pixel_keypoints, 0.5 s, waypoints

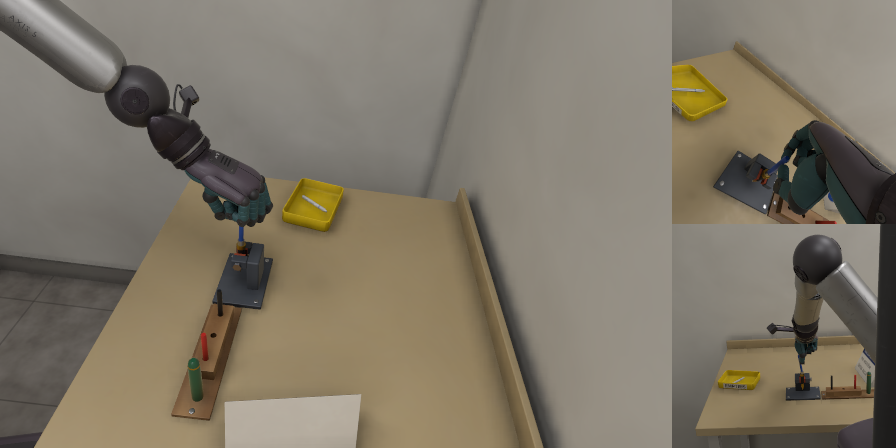R -145 0 718, -4 79 61, 100 7 -2, 0, tips 17 35 106, 19 52 107, 6 43 72, -10 40 63, -21 39 57. Camera 582, 12 -78 -61

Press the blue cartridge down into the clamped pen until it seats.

R399384487t501505499i500495498m500500494r500501495l501501497
